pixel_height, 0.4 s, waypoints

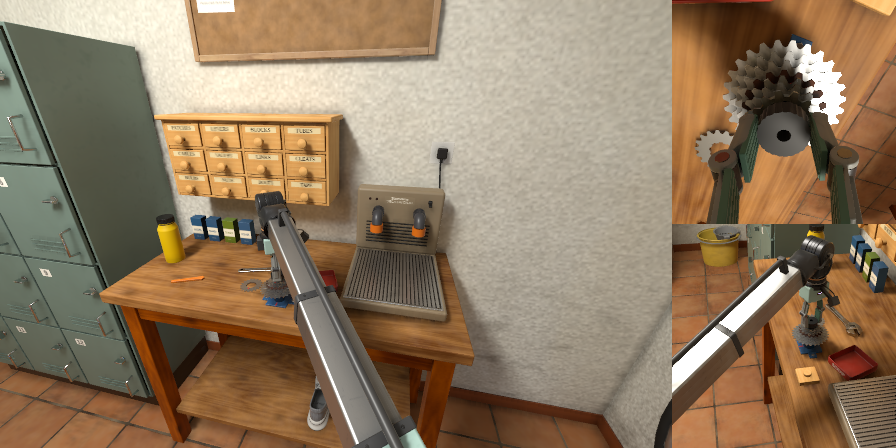R -185 498 745, 0 100 0, 18 0 -98, 38. Base. Camera 606, 0 41 91, 100 0 0

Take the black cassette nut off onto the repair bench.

R276271109499384500491 B500500500
